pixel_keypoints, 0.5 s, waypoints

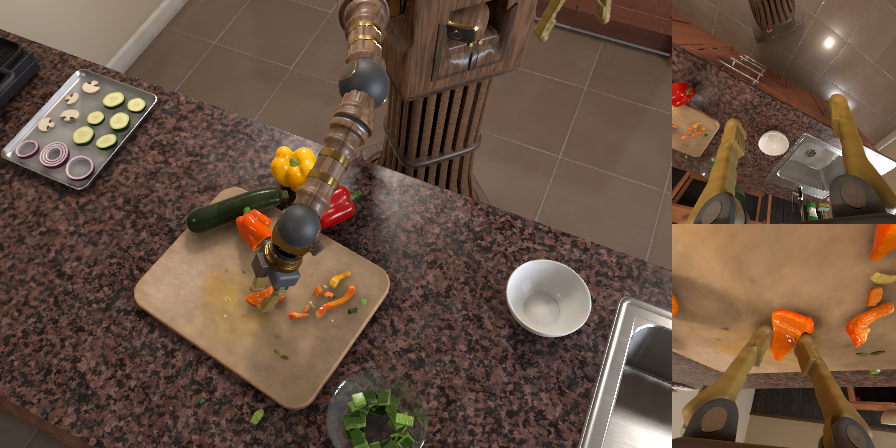R -139 134 1199, -37 62 69, 36 78 -52, 30. L 396 -337 1062, 4 52 85, 94 -30 14, 100. Camera 1123, -3 -52 -85

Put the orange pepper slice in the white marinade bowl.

R469518444445568446455597448 L756122500765185500702213500
